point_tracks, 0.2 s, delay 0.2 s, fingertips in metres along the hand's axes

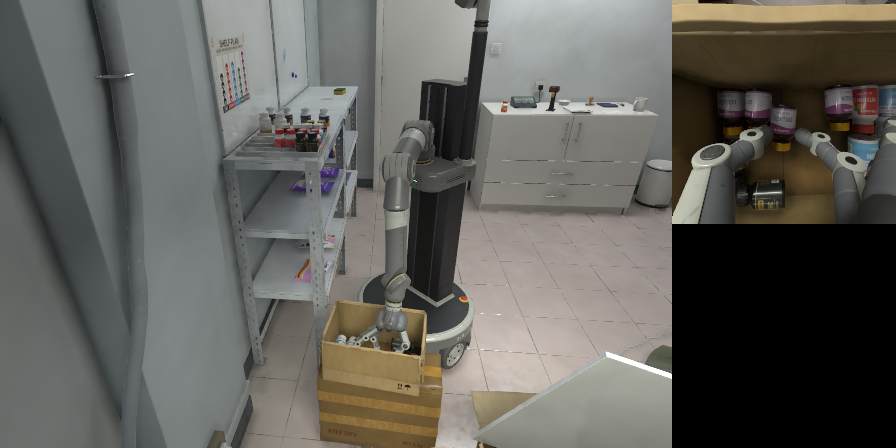R 192 474 1497, -8 98 19, -95 -13 28, 29, tips 0 -27 176, 30 125 157, 0 25 178, -30 125 157. Base. Camera 1577, -3 -89 -46
0: (390.5, 321.5, 1.474)
1: (393.7, 353.5, 1.490)
2: (380.7, 350.6, 1.503)
3 thumb: (0.000, -0.027, 0.176)
4 index: (0.030, 0.125, 0.157)
5 middle: (0.000, 0.025, 0.178)
6 ring: (-0.030, 0.125, 0.157)
base: (0.000, 0.000, 0.000)

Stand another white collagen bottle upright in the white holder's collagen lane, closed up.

0: (393.5, 319.4, 1.481)
1: (396.9, 349.6, 1.510)
2: (381.3, 345.0, 1.528)
3 thumb: (0.000, -0.032, 0.176)
4 index: (0.030, 0.124, 0.157)
5 middle: (0.000, 0.030, 0.178)
